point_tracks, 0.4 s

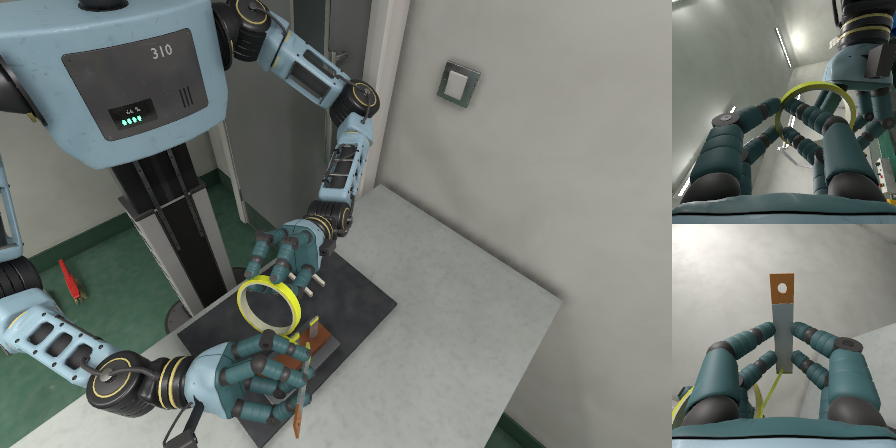R -43 184 391, 99 -8 -8, 11 91 41, 14, tips 19 -15 130, 19 14 129, -19 15 130, -19 -15 130. L -87 72 409, -34 38 -86, 4 92 38, 1, tips 18 7 130, 19 -10 130, -19 -12 132, -19 5 130. Base. Camera 730, 6 -66 -75
0: (204.5, 379.7, 0.401)
1: (297.4, 365.3, 0.384)
2: (301.7, 385.0, 0.398)
3: (0.019, -0.015, 0.130)
4: (0.019, 0.014, 0.129)
5: (-0.019, 0.015, 0.130)
6: (-0.019, -0.015, 0.130)
10: (305.7, 240.2, 0.513)
11: (267.0, 287.0, 0.413)
12: (265.0, 273.2, 0.406)
13: (0.018, 0.007, 0.130)
14: (0.019, -0.010, 0.130)
15: (-0.019, -0.012, 0.132)
16: (-0.019, 0.005, 0.130)
base: (0.000, 0.000, 0.000)

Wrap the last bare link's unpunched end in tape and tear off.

0: (215.7, 360.4, 0.409)
1: (304.4, 366.4, 0.375)
2: (307.4, 375.9, 0.386)
3: (0.019, 0.003, 0.122)
4: (0.019, -0.014, 0.112)
5: (-0.019, -0.015, 0.113)
6: (-0.019, 0.014, 0.113)
10: (307.5, 256.1, 0.538)
11: (263.0, 309.4, 0.454)
12: (254.0, 298.5, 0.452)
13: (0.020, -0.012, 0.120)
14: (0.017, 0.023, 0.105)
15: (-0.022, 0.019, 0.113)
16: (-0.021, -0.024, 0.109)
